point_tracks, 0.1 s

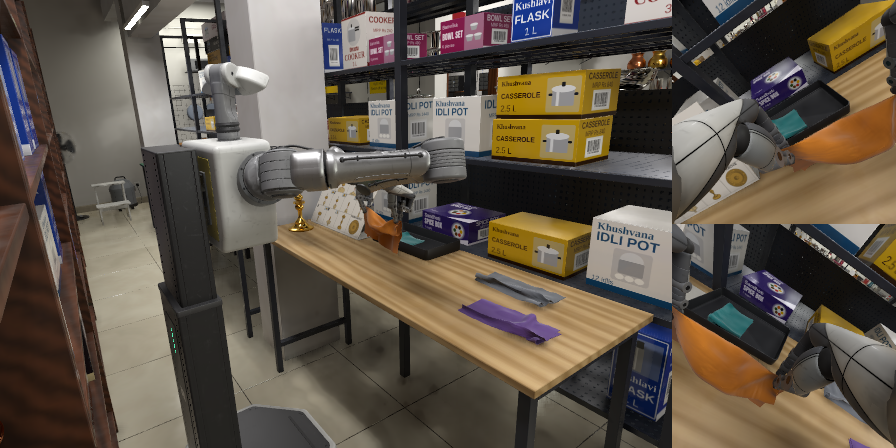R 217 -19 1476, 0 93 36, 84 -20 51, 0, tips 17 41 135, 19 56 136, 7 49 67, -11 46 60. L 117 -58 1636, 11 97 20, -84 20 -50, 0, tips 17 -42 135, 18 -57 136, 7 -48 68, -11 -47 60. Base. Camera 597, -6 -96 -28
0: (399.4, 184.2, 1.432)
1: (395.2, 218.1, 1.471)
2: (399.7, 217.0, 1.481)
3: (0.017, 0.041, 0.135)
4: (0.019, 0.056, 0.136)
5: (0.007, 0.049, 0.067)
6: (-0.011, 0.046, 0.060)
10: (362.3, 176.9, 1.612)
11: (363.3, 208.5, 1.631)
12: (367.5, 207.5, 1.641)
13: (0.017, -0.042, 0.135)
14: (0.018, -0.057, 0.136)
15: (0.007, -0.048, 0.068)
16: (-0.011, -0.047, 0.060)
base: (0.000, 0.000, 0.000)

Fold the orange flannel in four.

0: (399.4, 184.2, 1.432)
1: (395.3, 218.1, 1.471)
2: (399.7, 217.0, 1.481)
3: (0.019, 0.063, 0.127)
4: (0.022, 0.035, 0.127)
5: (0.007, 0.049, 0.068)
10: (362.3, 176.9, 1.612)
11: (363.3, 208.5, 1.630)
12: (367.6, 207.5, 1.641)
13: (0.020, -0.064, 0.126)
14: (0.022, -0.036, 0.127)
